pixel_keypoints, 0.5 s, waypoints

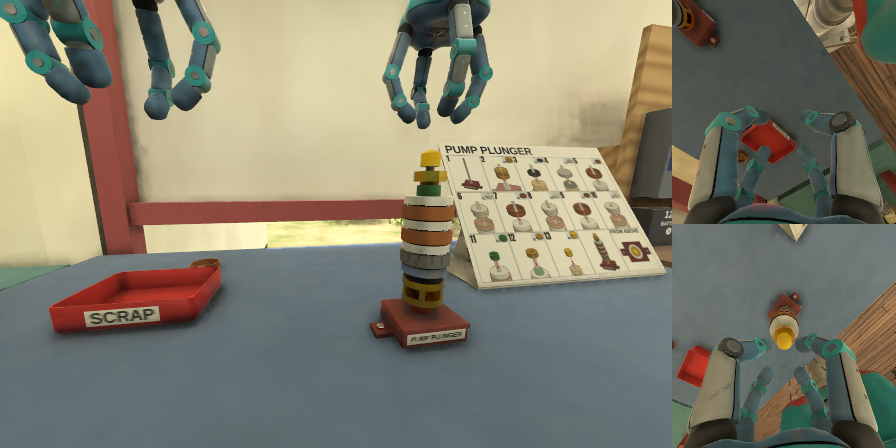R 106 -122 251, 0 99 17, 3 17 -98, 38, tips 0 -26 123, 25 0 123, 0 25 123, -26 0 123. L -143 -94 161, 0 99 16, 21 16 -97, 49, tips 0 31 123, 31 0 123, 0 -31 123, -31 0 123. Base. Head 8 10. Camera 178, 0 -99 -17

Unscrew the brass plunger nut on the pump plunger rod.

R603196520586385507607373532t500504500i496500500m500496500r504500500 L266079500251255483322322511t500501500i500500500m500500500r500500500
